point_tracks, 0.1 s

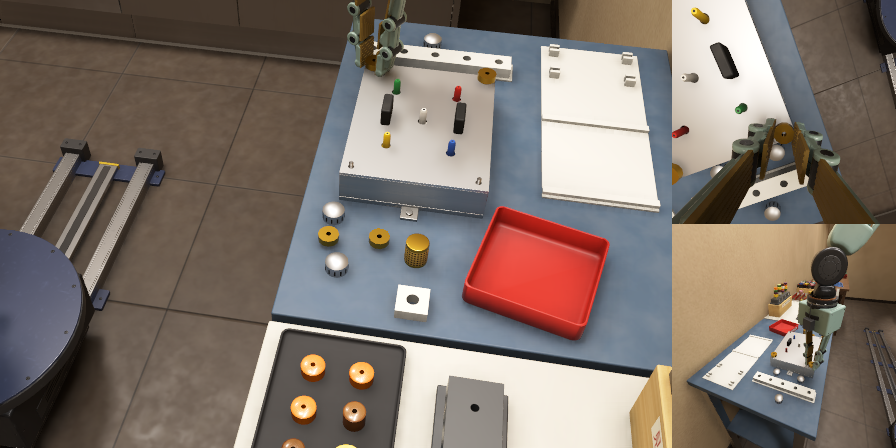R 59 -258 1183, -1 67 74, -78 -47 41, 25. Camera 782, 1 -67 -74
0: (377.6, -18.1, 1.094)
1: (385.5, 58.7, 1.174)
2: (361.9, 47.6, 1.193)

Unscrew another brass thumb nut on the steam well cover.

0: (377.7, -19.2, 1.093)
1: (384.5, 54.2, 1.179)
2: (363.0, 50.0, 1.185)
